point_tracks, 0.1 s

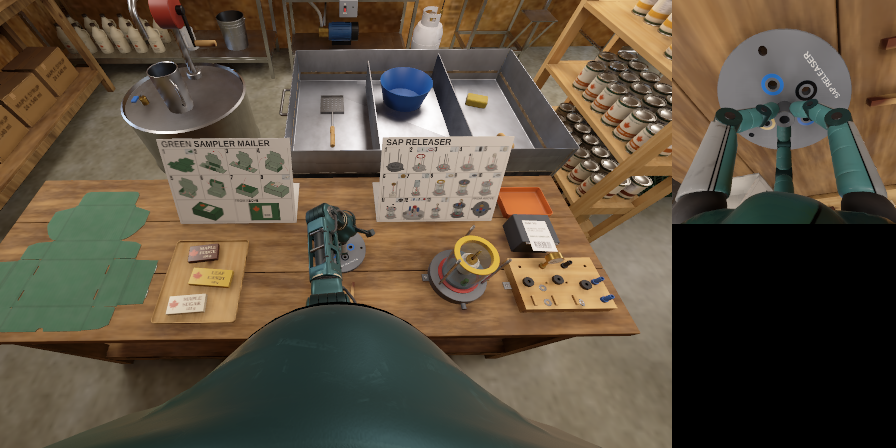R 15 70 935, 0 54 84, -73 57 -37, 17, tips 0 -15 152, 15 8 152, -15 9 152. Base. Head 1 57. Camera 860, 0 -54 -84
0: (339.9, 224.6, 0.834)
1: (343.4, 240.5, 0.941)
2: (335.4, 247.1, 0.928)
3: (0.000, -0.015, 0.152)
4: (0.015, 0.008, 0.152)
5: (-0.015, 0.009, 0.152)
base: (0.000, 0.000, 0.000)
head: (0.026, 1.001)

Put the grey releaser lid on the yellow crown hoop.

0: (340.1, 223.7, 0.829)
1: (342.0, 241.1, 0.934)
2: (337.3, 245.0, 0.926)
3: (0.000, 0.006, 0.139)
4: (-0.014, -0.008, 0.131)
5: (0.013, -0.007, 0.132)
